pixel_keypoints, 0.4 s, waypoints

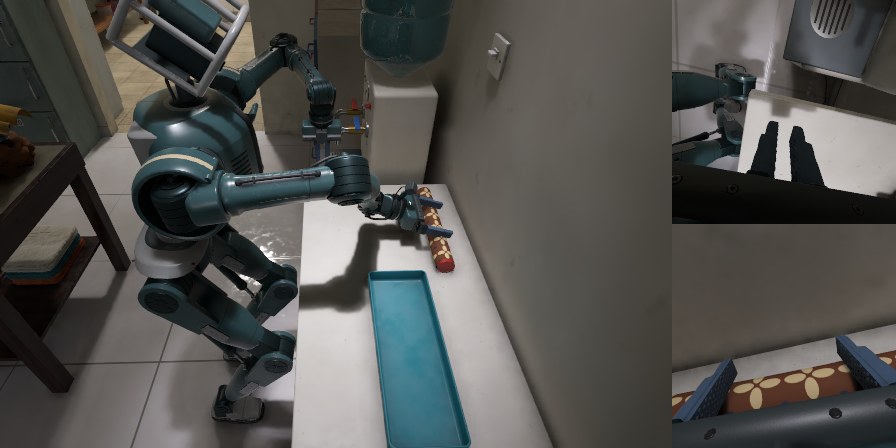R 289 -14 1088, 95 22 20, 1 65 -76, 110. L -41 -198 1215, 1 75 66, 100 -3 2, 15. Base. Camera 752, 0 -76 -66

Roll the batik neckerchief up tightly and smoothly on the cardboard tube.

R580480506614472509626521505 L485348500491402500480402500 B500500500
